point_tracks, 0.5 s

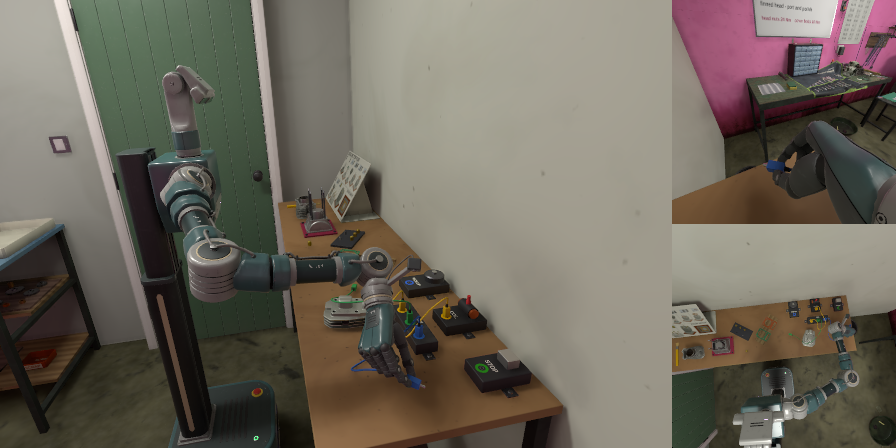R 133 283 670, 50 86 -5, -51 25 -82, 2, tips 15 34 124, 16 57 125, 7 44 64, -10 40 58, -21 40 52. Base. Camera 581, -5 -94 -35
0: (373.9, 319.0, 0.676)
1: (408.7, 372.3, 0.679)
2: (404.6, 379.4, 0.661)
3: (0.015, 0.034, 0.124)
4: (0.016, 0.057, 0.125)
5: (0.007, 0.044, 0.064)
6: (-0.010, 0.040, 0.058)
7: (-0.021, 0.040, 0.052)
base: (0.000, 0.000, 0.000)

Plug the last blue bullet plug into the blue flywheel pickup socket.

0: (381.8, 282.5, 0.661)
1: (408.1, 336.6, 0.684)
2: (408.0, 342.2, 0.665)
3: (0.017, 0.049, 0.119)
4: (0.019, 0.042, 0.119)
5: (0.006, 0.045, 0.063)
6: (-0.010, 0.042, 0.056)
7: (-0.021, 0.041, 0.051)
